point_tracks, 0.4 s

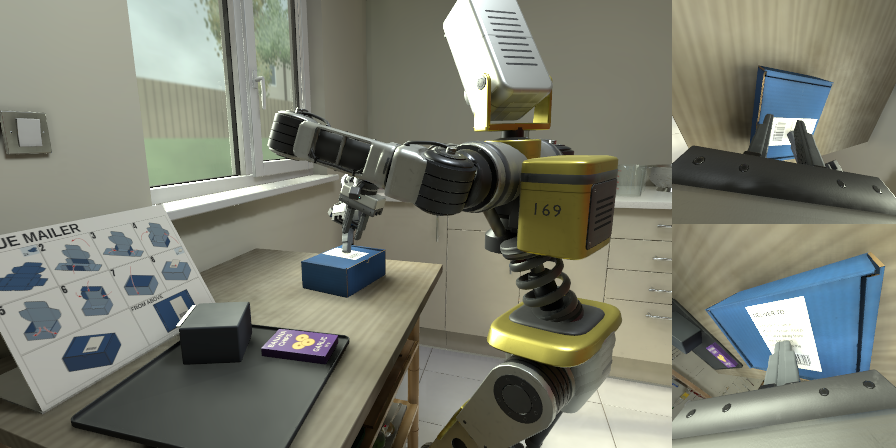R 32 73 1194, -9 95 -31, 59 30 75, 0. L 44 22 1084, -25 89 38, -77 -42 47, 30. Base. Camera 403, -3 -98 -20
0: (348.9, 209.7, 1.231)
1: (343.8, 246.8, 1.186)
2: (347.7, 248.5, 1.201)
10: (363.6, 190.0, 1.039)
11: (343.9, 227.2, 1.096)
12: (358.7, 235.2, 1.072)
base: (0.000, 0.000, 0.000)

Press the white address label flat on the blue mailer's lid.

0: (356.1, 206.3, 1.214)
1: (351.4, 243.9, 1.169)
2: (355.2, 245.7, 1.184)
10: (363.3, 190.0, 1.039)
11: (343.7, 227.2, 1.097)
12: (358.4, 235.2, 1.073)
